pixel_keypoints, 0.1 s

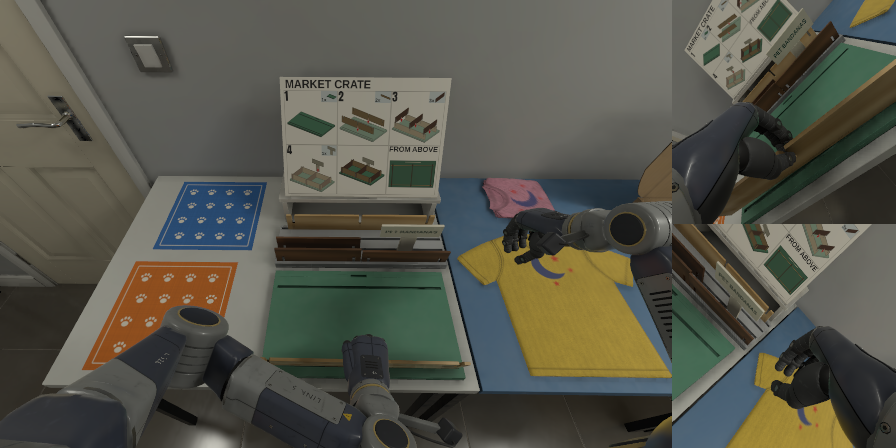R 358 57 631, 0 65 76, -24 -74 63, 13, tips 15 33 124, 21 60 125, 4 61 125, -12 62 122, -28 63 109. L 57 264 610, -11 43 90, -9 89 -44, 0, tips 16 -39 124, 25 -55 125, 8 -54 126, -10 -43 56, -22 -42 51. Base. Head 0 50. Camera 728, 0 -64 -76

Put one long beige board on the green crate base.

R707480500683553497672530503t500500500i500500500m500500500r500500500l500500500 L543697507528713504528696504t504481492i497510496m498510494r500501500l500500500 B500500500
